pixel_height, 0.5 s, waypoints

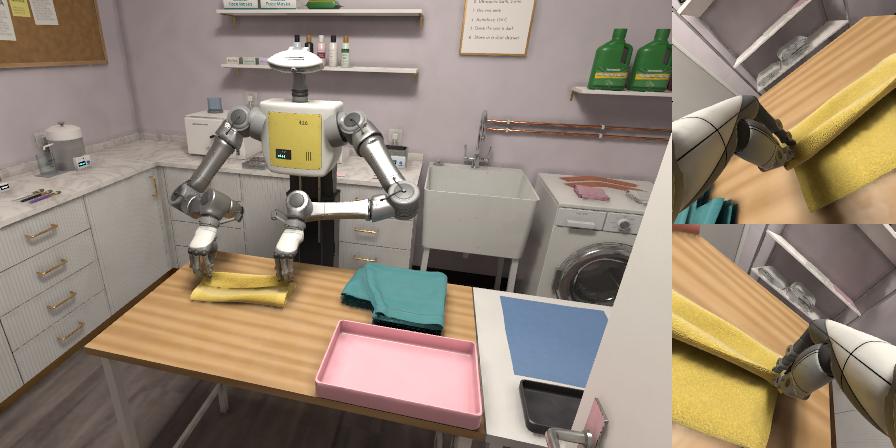R -397 669 1137, -1 100 -8, -20 -8 -98, 0, tips 16 36 134, 25 50 134, 3 52 135, -11 51 131. L -151 658 1108, -2 100 -8, 22 8 97, 0, tips 17 -41 134, 27 -56 136, 2 -53 135, -11 -49 131. Base. Camera 730, 1 40 92, 100 -2 0

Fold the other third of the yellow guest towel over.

R207274054501500500500t505541480i493480489m502488494r500501500 L283277063500500500500t505461479i492526487m503511494r500497501 B500500500
